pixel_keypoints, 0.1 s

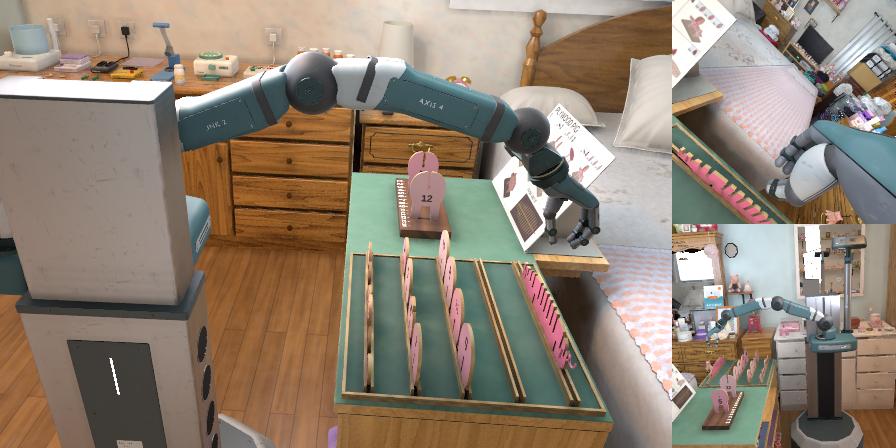R 420 27 999, -3 87 49, 100 5 -3, 20, tips 15 29 125, 21 64 125, 4 64 125. Base. Camera 706, 3 -87 -49

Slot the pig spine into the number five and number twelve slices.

R739441507711528506736530506t500498500i501502501m501502500
